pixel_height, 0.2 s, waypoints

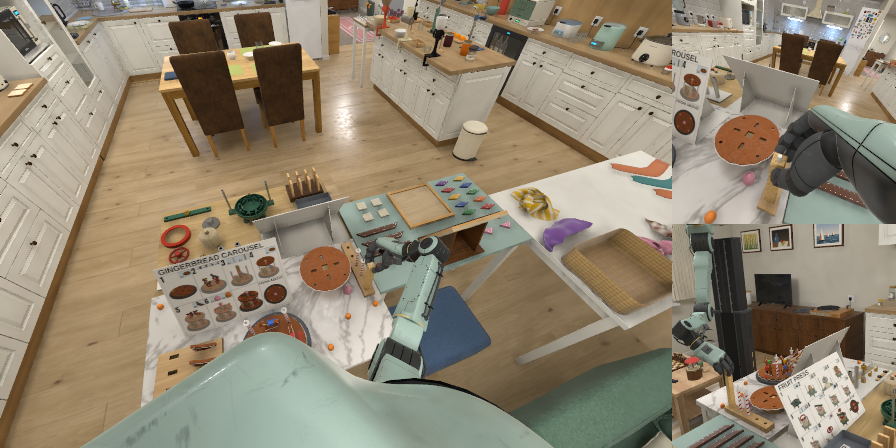R 136 828 499, -39 91 -14, -35 0 94, 20, tips 20 35 148, 31 74 150, 8 74 150, -14 49 79. Base. Head 54 50. Camera 1038, 0 77 64, 100 0 0

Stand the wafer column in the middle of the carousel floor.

R369260248499499499484t502519495i499492497m499490496r500500496 B500500500
